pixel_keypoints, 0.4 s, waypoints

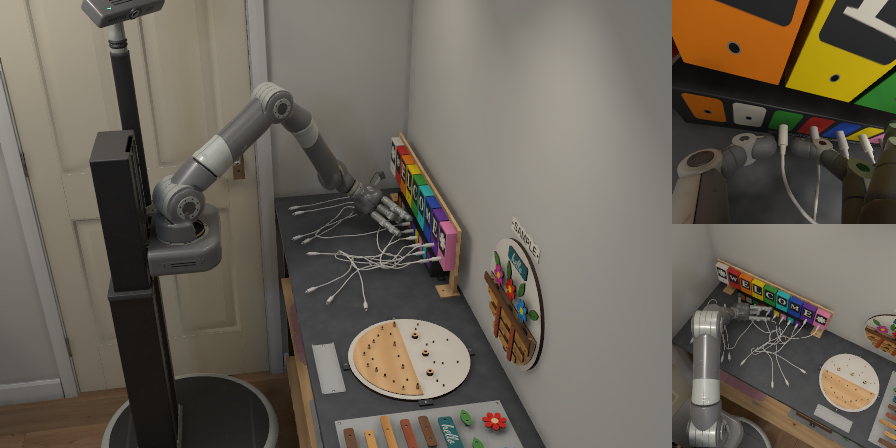R 215 -17 2521, 81 53 24, 13 25 -96, 16, tips 0 -21 158, 30 124 157, 0 18 160, -30 125 157. Base. Camera 2144, -1 -86 -50

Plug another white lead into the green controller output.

R534463500562490497563492503t500505500i500501499m500492500r500500500 B500500500
